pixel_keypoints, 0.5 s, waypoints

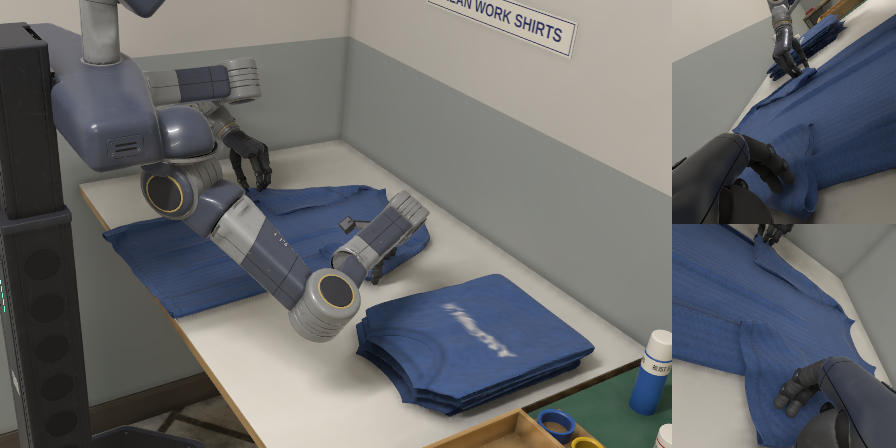R 75 98 1678, -8 85 52, -19 -53 83, 38, tips 15 20 124, 23 73 126, 6 73 125, -10 40 66, -21 39 60. L -203 -96 1981, 20 94 28, -77 -2 63, 38, tips 15 -21 124, 24 -73 125, 6 -73 125, -10 -40 66, -21 -39 59. Base. Camera 1692, 7 -88 -47

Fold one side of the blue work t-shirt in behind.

R541495501537577505532559498t500506500i500490500m500492500r500500499l500500500 L407371500412443498424441502t500493500i500509500m500509500r500500500l501500500 B500500500
